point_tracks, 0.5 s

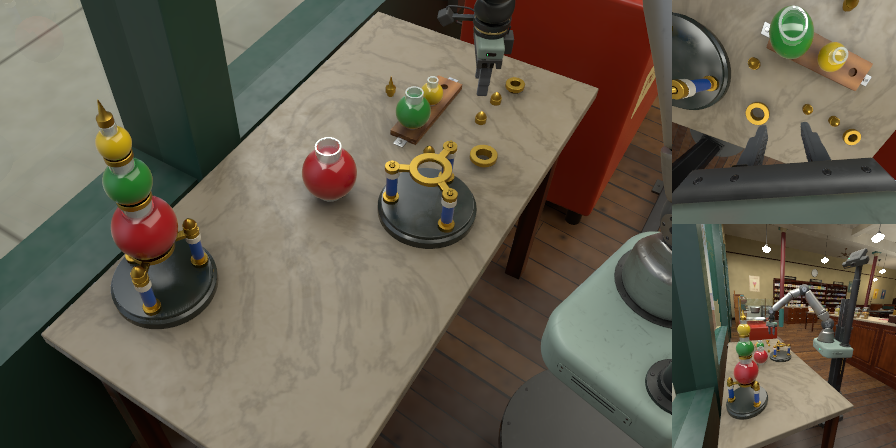R 294 -288 1433, 2 64 77, 7 -76 64, 44. Base. Camera 1085, -3 -64 -77
0: (489.3, 29.6, 1.341)
1: (481.7, 90.5, 1.412)
2: (479.8, 70.3, 1.453)
base: (0.000, 0.000, 0.000)

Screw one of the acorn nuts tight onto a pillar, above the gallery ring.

0: (506.5, 23.6, 1.443)
1: (498.8, 80.6, 1.515)
2: (496.3, 61.8, 1.555)
